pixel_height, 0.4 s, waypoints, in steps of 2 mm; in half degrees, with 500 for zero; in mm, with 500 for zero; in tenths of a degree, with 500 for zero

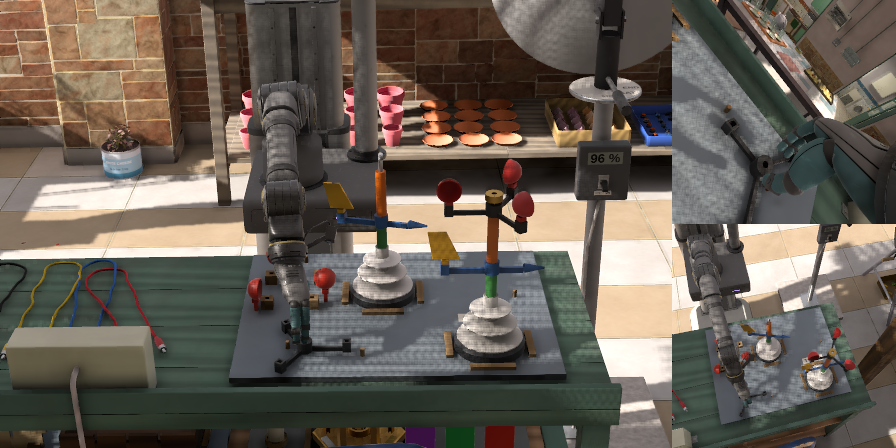R -90 977 1572, 0 100 0, 9 0 -100, 35, tips 13 16 105, 17 64 105, 3 63 105. Base. Camera 1891, -1 45 89, 100 3 0

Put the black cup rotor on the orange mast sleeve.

R304340446499500500486t500508500i500492500m500492500 B500500500
